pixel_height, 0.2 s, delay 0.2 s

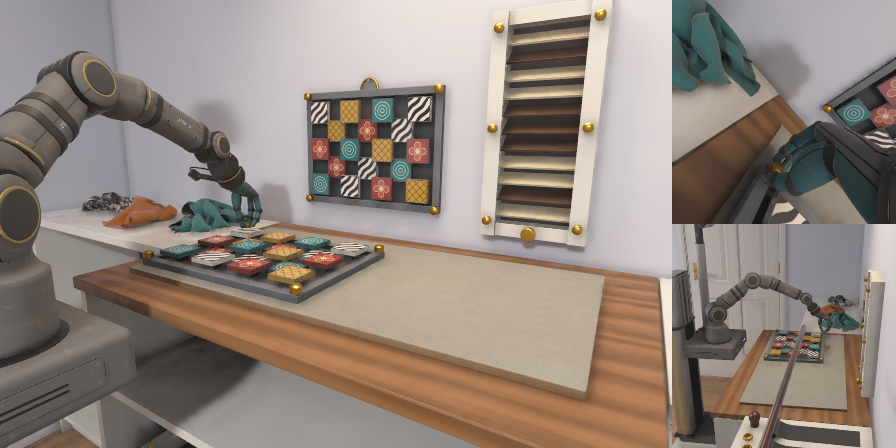R -223 222 1070, 1 100 1, 55 -1 84, 13, tips 12 25 105, 18 50 105, 3 51 106. Base. Camera 270, 0 21 98, 100 1 0

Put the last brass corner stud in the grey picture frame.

R246225039500500500487t500511497i500495499m501494498 B500500500
